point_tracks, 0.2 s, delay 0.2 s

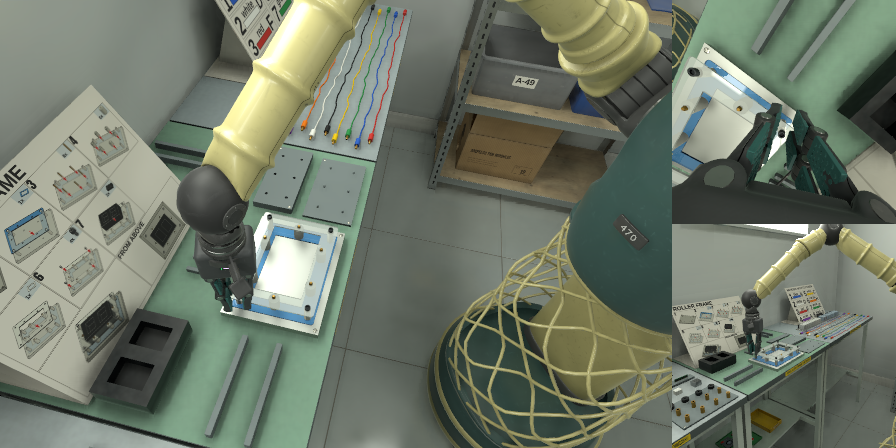R -165 114 719, -5 63 78, -99 8 -13, 18. Base. Camera 1568, 6 -63 -77
0: (225.3, 250.1, 0.626)
1: (247.4, 290.5, 0.722)
2: (224.1, 292.8, 0.717)
base: (0.000, 0.000, 0.000)

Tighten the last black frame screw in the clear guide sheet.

0: (231.3, 247.3, 0.630)
1: (248.7, 281.5, 0.733)
2: (232.4, 296.9, 0.713)
